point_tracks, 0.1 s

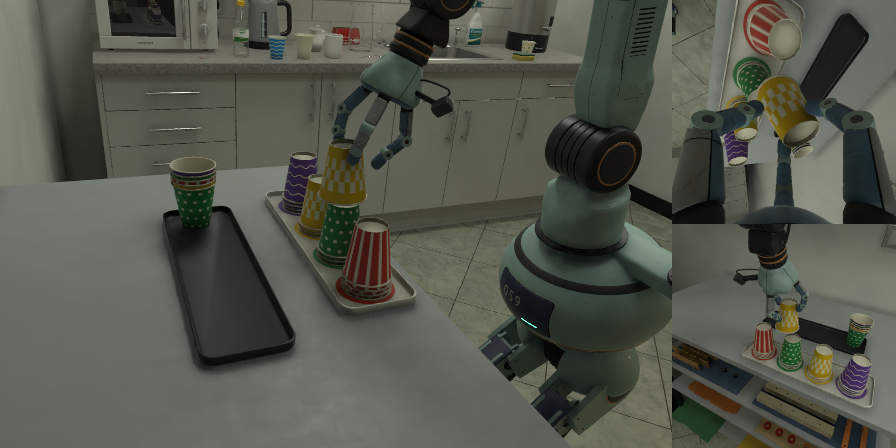R 34 -108 804, -44 85 29, -85 -29 -43, 56, tips 0 -35 147, 31 18 147, -32 18 147. Base. Camera 1306, 7 -89 -44
0: (395.4, 76.8, 0.769)
1: (378.2, 159.8, 0.821)
2: (336.1, 142.2, 0.788)
3: (0.000, -0.035, 0.147)
4: (0.031, 0.018, 0.147)
5: (-0.032, 0.018, 0.147)
base: (0.000, 0.000, 0.000)

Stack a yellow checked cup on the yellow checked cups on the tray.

0: (383.9, 71.3, 0.813)
1: (363.6, 148.2, 0.864)
2: (330.8, 133.5, 0.842)
4: (0.028, 0.017, 0.146)
5: (-0.028, 0.018, 0.146)
